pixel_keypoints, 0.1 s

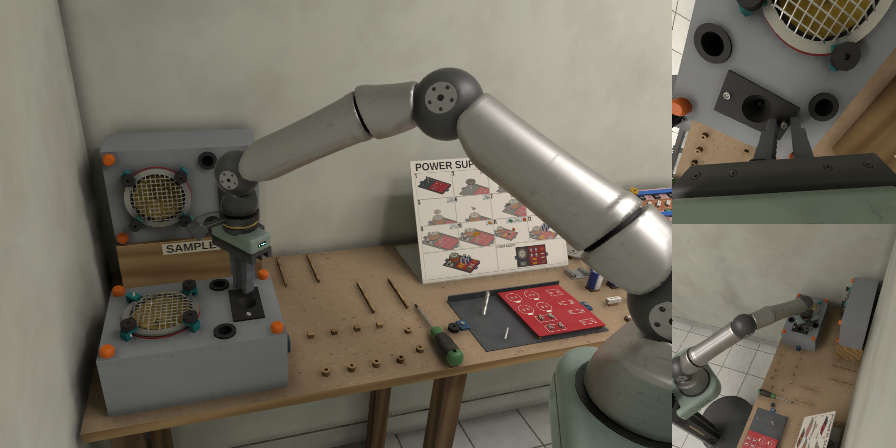R -175 113 942, -4 89 45, -77 -31 56, 16. Base. Camera 670, 4 -89 -45

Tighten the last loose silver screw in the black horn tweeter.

R404503500416590507398585493 B500500500
